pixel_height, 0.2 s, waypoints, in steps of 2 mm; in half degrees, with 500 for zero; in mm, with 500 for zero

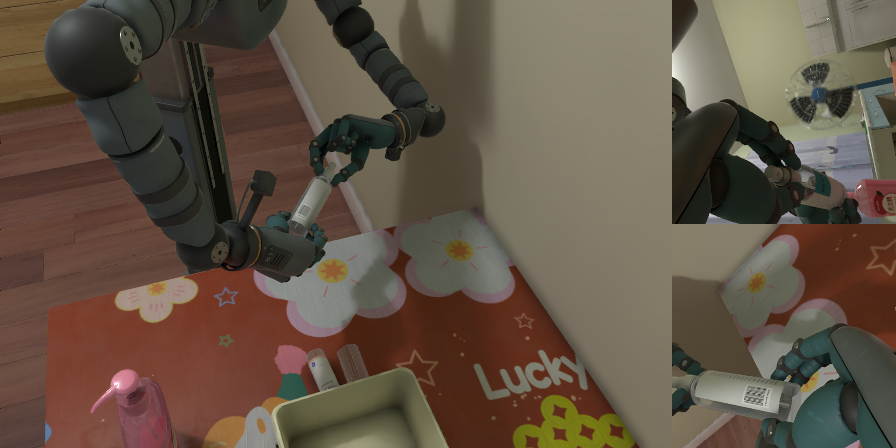R -55 656 615, 5 43 90, 82 50 -29, 27, tips 14 25 124, 24 68 125, 5 66 125, -10 43 56, -22 42 51. L -11 640 713, -42 19 -89, 87 37 -33, 11, tips 16 -34 124, 23 -58 125, 6 -62 124, -10 -43 56, -22 -42 51. Camera 1490, 0 73 69, 100 0 0

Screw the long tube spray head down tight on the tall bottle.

R298225417500500500485t506541481i497478492m500481491r500500500l500500500 L328174425491504480489t499476490i498510496m500512494r500501500l500500500
